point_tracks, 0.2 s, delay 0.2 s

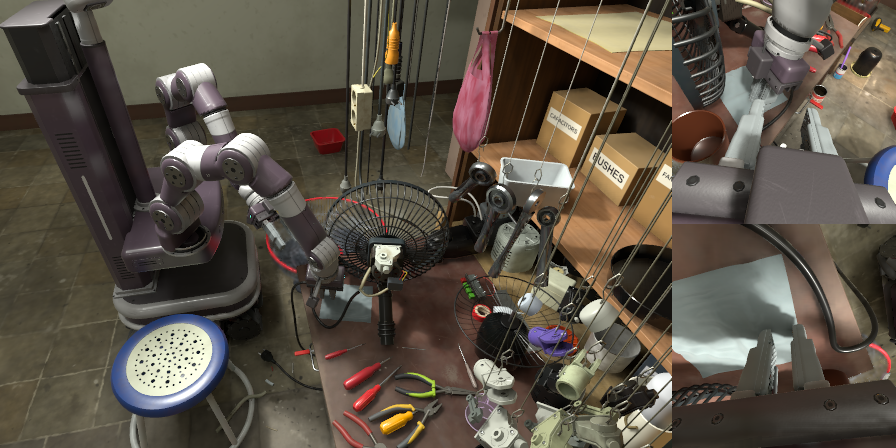R -23 190 1163, 4 55 83, -99 -10 11, 19. L -126 42 1122, 59 77 -23, -75 42 -51, 40. Camera 915, 0 -77 -64
0: (324.2, 272.0, 1.063)
1: (333.8, 292.8, 1.161)
2: (319.8, 291.1, 1.165)
10: (262.5, 204.2, 1.149)
11: (278.2, 243.8, 1.106)
12: (296.4, 233.9, 1.137)

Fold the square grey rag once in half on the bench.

0: (324.0, 273.2, 1.066)
1: (333.5, 293.9, 1.164)
2: (319.6, 292.2, 1.168)
10: (262.5, 204.2, 1.149)
11: (278.2, 243.8, 1.106)
12: (296.4, 234.0, 1.137)
